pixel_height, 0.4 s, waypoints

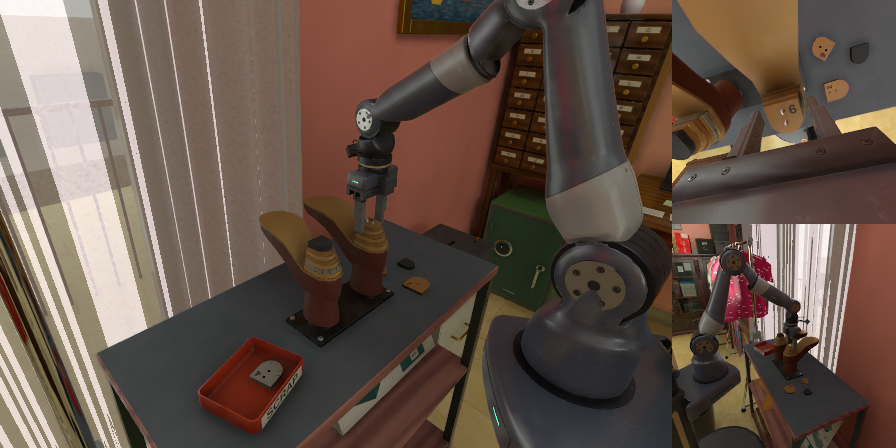R 82 374 749, -1 100 0, 69 0 72, 57. Camera 570, 1 45 89, 100 -3 0

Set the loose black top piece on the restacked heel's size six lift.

R377202230500500500500
